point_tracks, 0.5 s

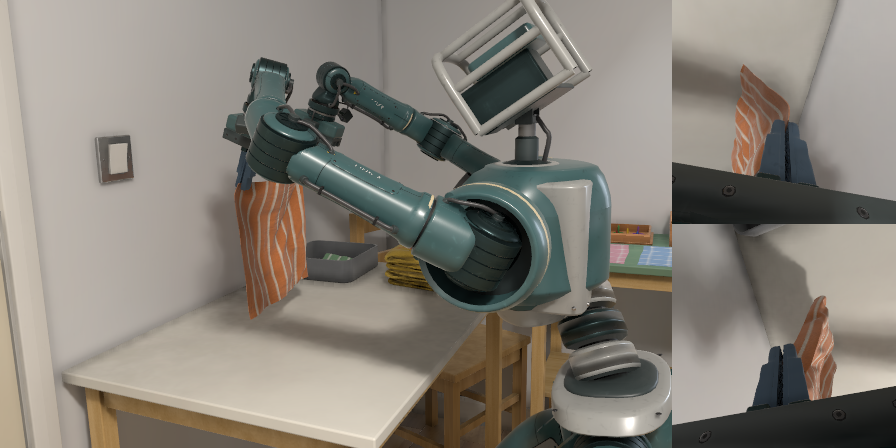R -73 -125 1456, -32 89 31, 84 42 -34, 2. L -178 -80 1256, -28 89 36, -85 -41 34, 2. Base. Camera 1237, -4 -98 -19
0: (319.3, 116.4, 1.419)
1: (298.4, 165.3, 1.460)
2: (306.5, 169.2, 1.453)
10: (257.5, 122.5, 1.212)
11: (238.2, 179.2, 1.259)
12: (247.3, 183.6, 1.252)
base: (0.000, 0.000, 0.000)

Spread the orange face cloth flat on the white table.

0: (320.3, 115.6, 1.422)
1: (299.5, 164.4, 1.463)
2: (307.9, 168.4, 1.455)
10: (258.8, 121.8, 1.216)
11: (239.5, 178.5, 1.262)
12: (247.8, 182.5, 1.255)
